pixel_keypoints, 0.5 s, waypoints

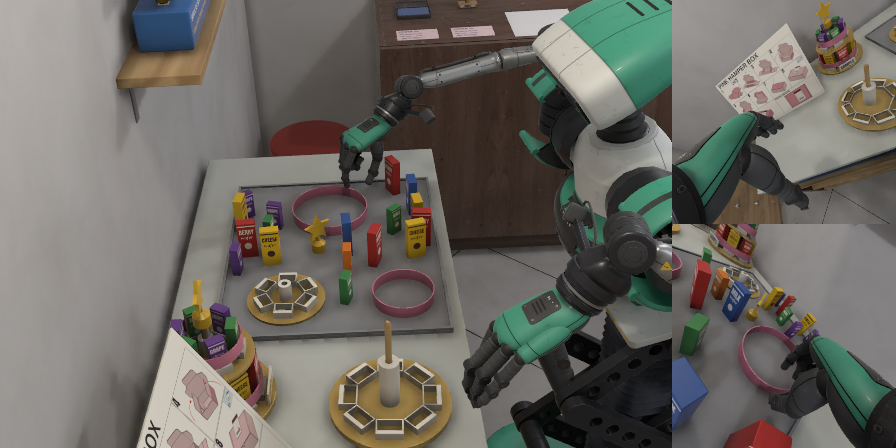R 46 -92 1800, -12 88 45, -85 14 -50, 24, tips 15 19 124, 15 73 126, 6 43 75, -10 40 66, -21 39 59. L 221 185 1028, 6 82 57, 99 -13 8, 96, tips 15 12 123, 21 -106 124, 4 -106 125, -13 -107 122, -28 -104 102. Base. Camera 1009, -6 -82 -57

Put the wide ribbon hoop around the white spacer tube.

R529370508526447506515449510t500509500i500488500m500500499r500500500l500500500 L687612500 B500500500
